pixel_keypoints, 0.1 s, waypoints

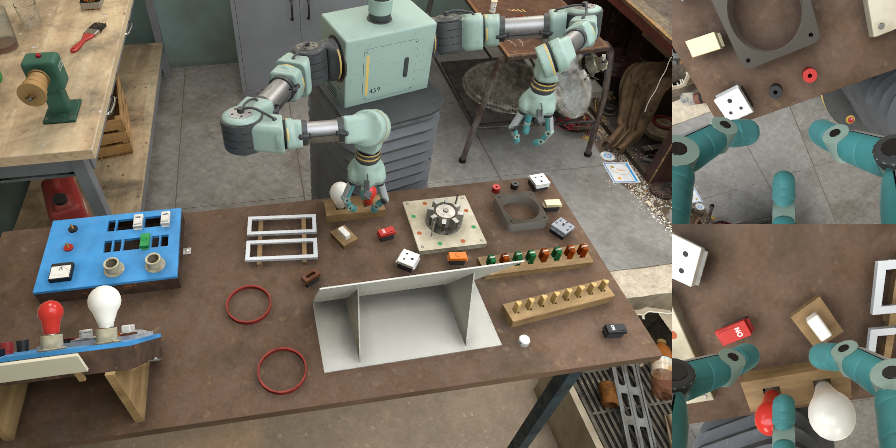R 71 -53 1349, -2 68 74, -85 -40 35, 42, tips 0 -29 147, 25 15 147, -25 14 147. L 524 -241 1462, 0 68 73, -95 22 -21, 42, tips 0 29 147, 25 -14 147, -25 -15 147. Base. Camera 1903, 1 -68 -73

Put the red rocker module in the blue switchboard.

R556434543564480553539489527i500501500m501499500 L700313500678371500698365500t500500500i500500500m500500500 B500501500
